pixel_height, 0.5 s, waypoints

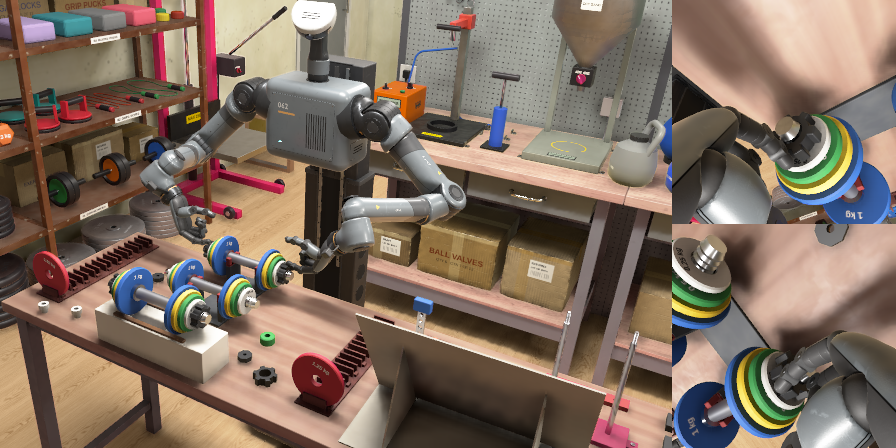R -321 827 1663, 95 6 -32, -12 98 -17, 39, tips 17 8 123, 27 82 125, 6 44 75, -13 40 67. L -80 826 1539, -89 0 46, -11 -97 -20, 39, tips 17 -8 124, 27 -82 125, 6 -44 75, -13 -41 66. Base. Camera 972, 2 43 90, 100 -5 0

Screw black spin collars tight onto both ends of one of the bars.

R204237123463499520501t500500500i500503500m500500500r500500500 L292258120537501481502t500501500i501496499m500500500r500500500
